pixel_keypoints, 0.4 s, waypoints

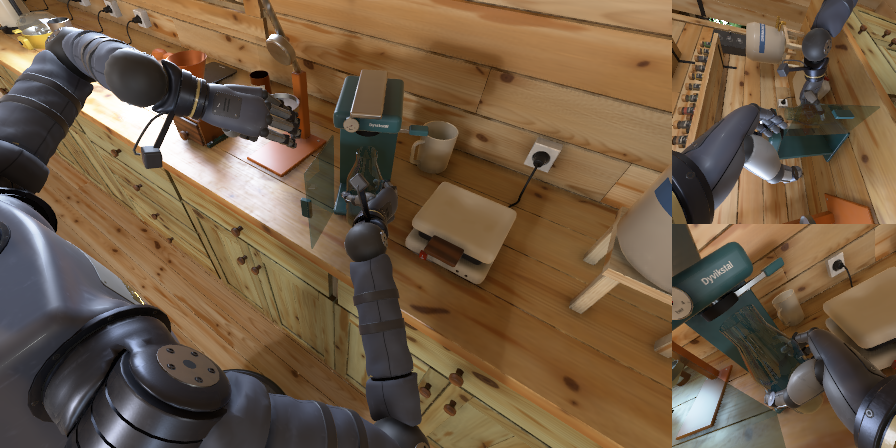R 63 -79 753, -41 -33 85, 89 -34 30, 70, tips 16 2 124, 21 86 125, 4 88 125, -12 91 121, -28 84 110. L -118 -157 598, 29 5 96, -94 -15 29, 67, tips 15 -6 125, 21 -88 126, 4 -88 126, -12 -88 122, -28 -90 109. Camera 630, 0 -66 -75

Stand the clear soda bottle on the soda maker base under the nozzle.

R552444552512433552540420543t501518500i500489500m500494499r500498500l500500500 L389390649414386612446397611t500500500i500500500m500500500r500500500l500500500
